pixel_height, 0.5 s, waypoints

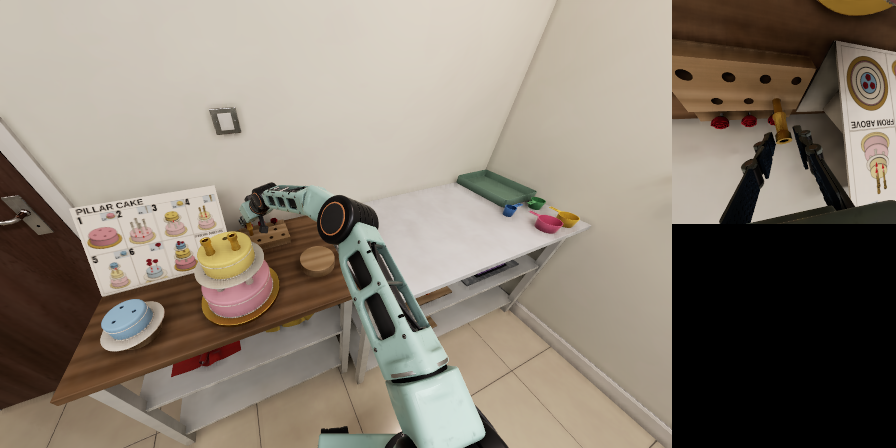R -357 532 737, -52 69 50, -69 0 -72, 34. Base. Camera 650, 0 60 80, 100 0 0

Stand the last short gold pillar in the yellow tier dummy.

R247219118500501500478 B500500500
